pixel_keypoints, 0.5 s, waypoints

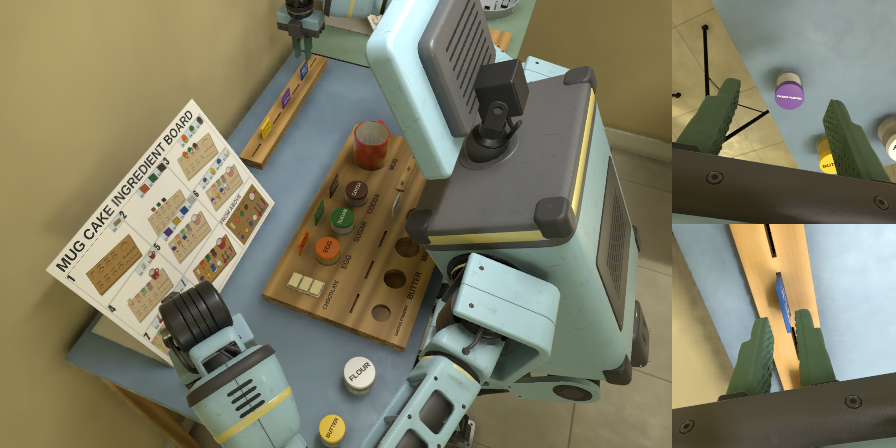R -87 -450 1361, 0 58 81, 93 29 -21, 18. L -172 237 811, 1 58 81, 85 -44 31, 64. Base. Camera 941, -1 -58 -81

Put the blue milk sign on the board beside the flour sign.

R465208529 B500500500
